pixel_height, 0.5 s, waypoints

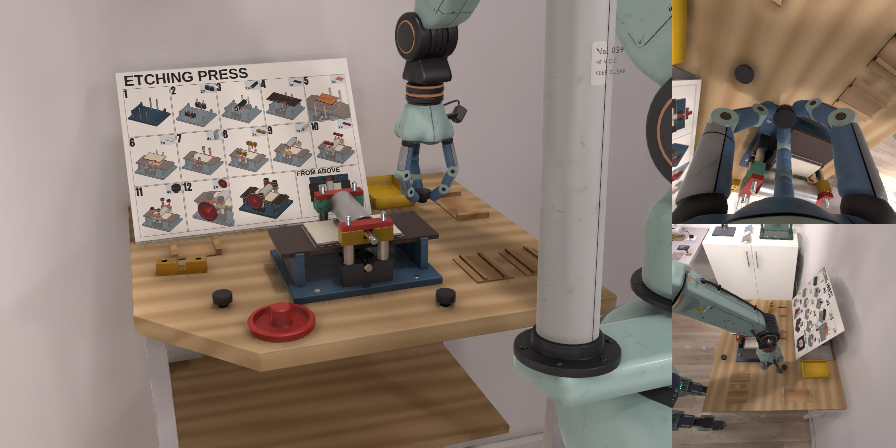R 133 398 1157, -1 100 -1, 23 0 -97, 22, tips 0 -19 146, 17 10 146, -17 9 146. Base. Camera 482, -1 36 93, 100 2 0

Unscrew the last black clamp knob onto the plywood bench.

R444223019501510500485t500508497i489493495m510496496 B500500500
